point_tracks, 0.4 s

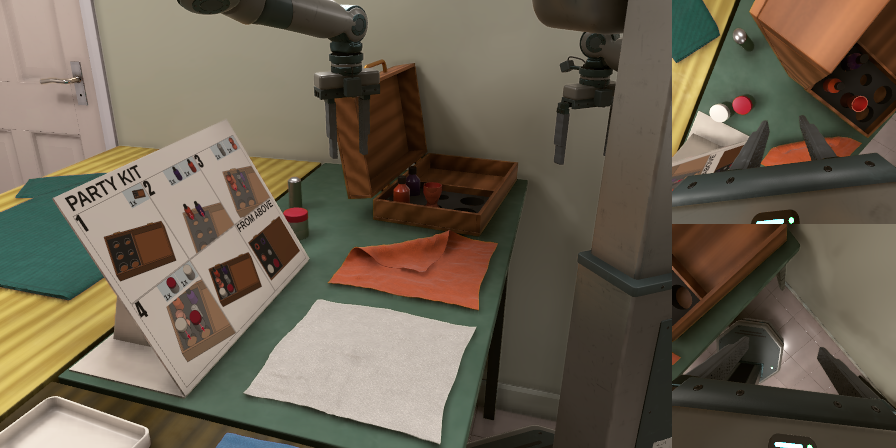R 583 -162 1427, 3 92 39, 95 -15 28, 128. L 27 -158 1304, 3 92 40, 95 -15 28, 56. Base. Camera 558, -3 -92 -39
0: (590.3, 103.1, 1.380)
1: (556.6, 157.8, 1.406)
2: (609.4, 150.5, 1.447)
10: (346.2, 93.1, 1.256)
11: (364.3, 147.0, 1.314)
12: (330.7, 151.3, 1.293)
base: (0.000, 0.000, 0.000)

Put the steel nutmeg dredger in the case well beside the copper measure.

0: (590.2, 103.2, 1.380)
1: (556.5, 157.9, 1.407)
2: (609.4, 150.6, 1.447)
10: (301.4, 85.1, 1.287)
11: (320.9, 138.3, 1.345)
12: (287.4, 142.2, 1.324)
